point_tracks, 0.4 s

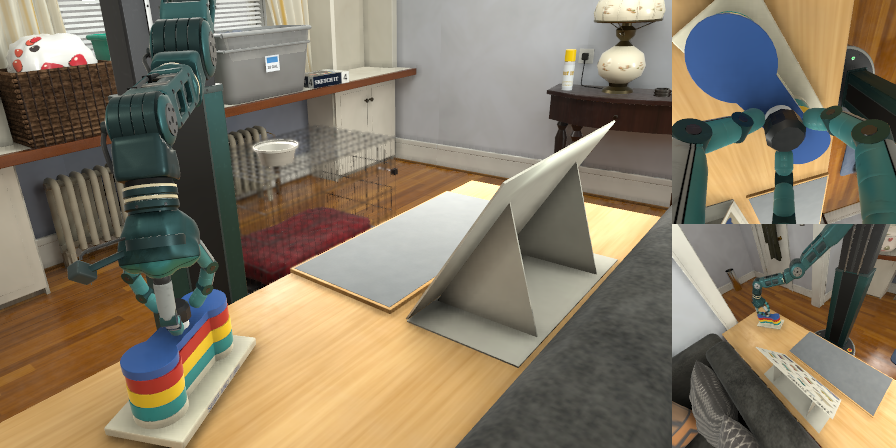R -208 109 710, -1 78 62, -21 -61 77, 40, tips 0 -29 152, 25 14 153, -24 14 152. Base. Camera 490, -5 -92 -38
0: (157.4, 236.3, 0.636)
1: (174.8, 324.3, 0.688)
2: (175.6, 291.0, 0.733)
3: (0.000, -0.029, 0.152)
4: (0.025, 0.014, 0.153)
5: (-0.024, 0.014, 0.152)
base: (0.000, 0.000, 0.000)

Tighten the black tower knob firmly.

0: (155.3, 236.9, 0.634)
1: (172.4, 327.0, 0.684)
2: (173.5, 290.2, 0.734)
3: (0.000, -0.031, 0.152)
4: (0.027, 0.016, 0.153)
5: (-0.027, 0.016, 0.152)
